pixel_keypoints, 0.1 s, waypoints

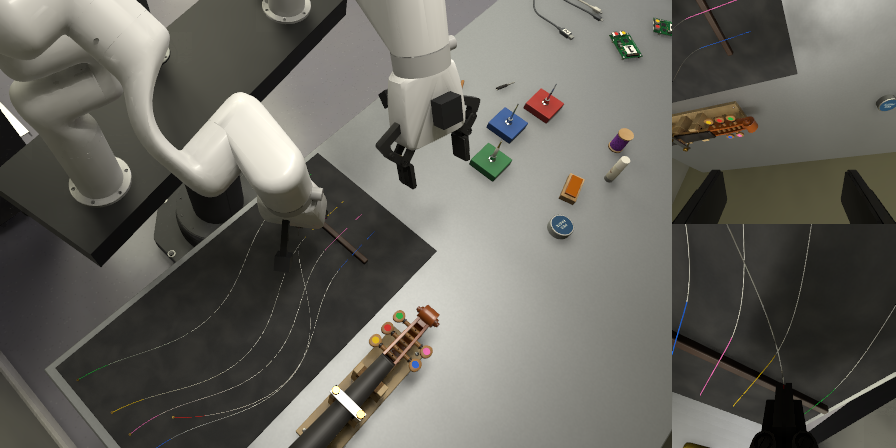R -63 -13 943, 5 22 97, -99 -14 8, 0. L 144 -87 801, 22 79 58, 85 -44 28, 89. Camera 890, 5 -47 -88

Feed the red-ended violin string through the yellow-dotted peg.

R450423439470474439458474440 L587296500626387500567433500
